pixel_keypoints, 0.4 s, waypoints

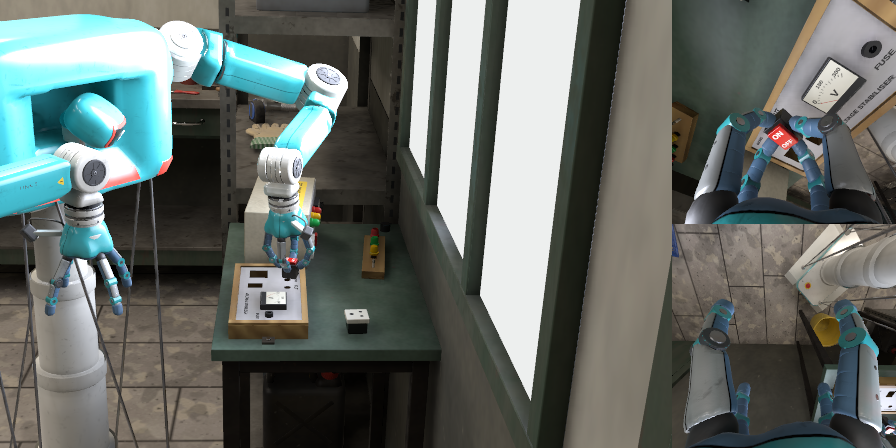R -397 113 1463, -3 93 36, 65 -25 72, 126, tips 0 -73 123, 72 0 123, 0 72 123, -72 0 123. L -92 78 1815, 6 88 47, -24 47 -85, 20, tips 0 17 121, 21 0 122, 0 -17 120, -20 0 123. Base. Camera 815, 3 -93 -35

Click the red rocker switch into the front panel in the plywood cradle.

R250500500 L417478512421560518422550511t500484491i470500481m500523486r530500481 B500500500
